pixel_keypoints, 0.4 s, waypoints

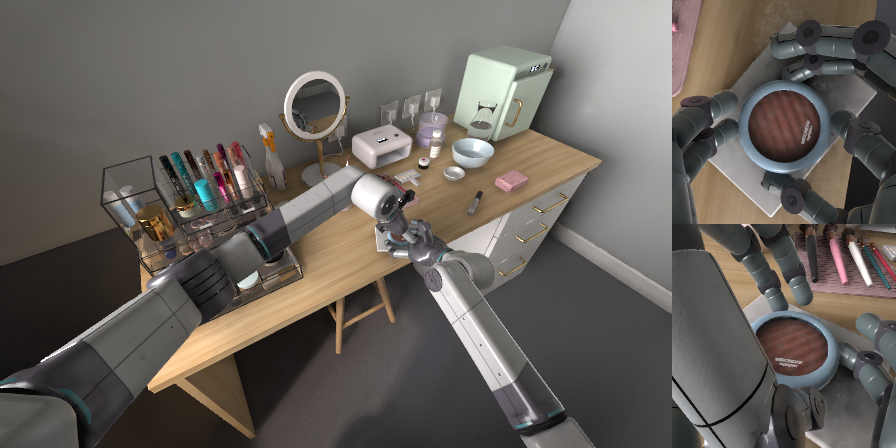R 177 35 804, -42 -28 86, 84 -48 25, 73, tips 0 -38 146, 12 60 147, -12 45 147. L 181 24 803, 42 34 84, 60 60 -54, 69, tips 0 44 145, 12 -41 147, -12 -42 146. Camera 622, -5 -71 -70

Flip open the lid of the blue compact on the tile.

R592543505551530508574509502t500508500i500500500m500484499 L553490504573525510555502497t500489499i500513499m500514499
